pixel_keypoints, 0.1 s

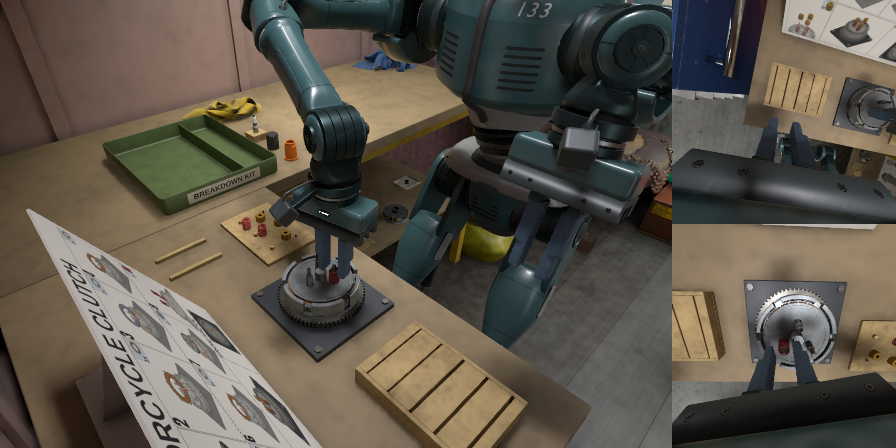R -3 60 645, -1 81 59, -83 -34 45, 24. L 204 38 450, -18 88 43, -67 -43 60, 18. Base. Camera 515, -1 -81 -58

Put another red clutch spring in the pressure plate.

R494430485504545485482526490 L743388500 B500500500
